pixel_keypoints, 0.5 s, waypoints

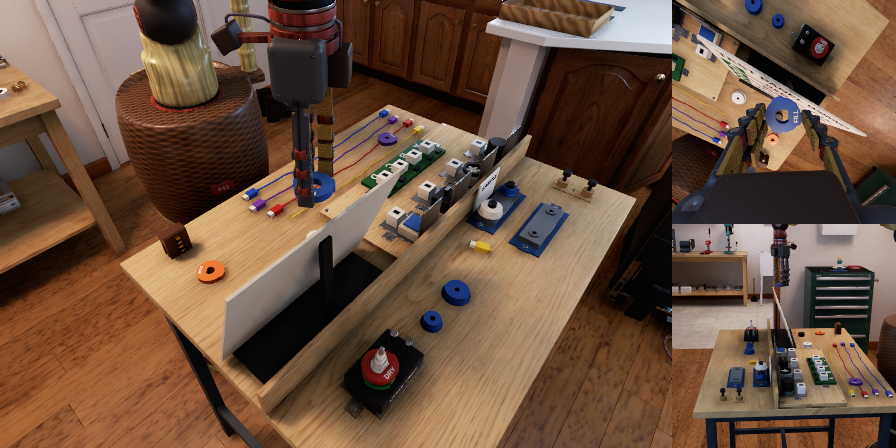R -32 -60 518, 0 72 69, -16 68 -71, 52. Base. Camera 612, -1 -73 -68

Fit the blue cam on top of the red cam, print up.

R542427403525525412545579425 B500500500
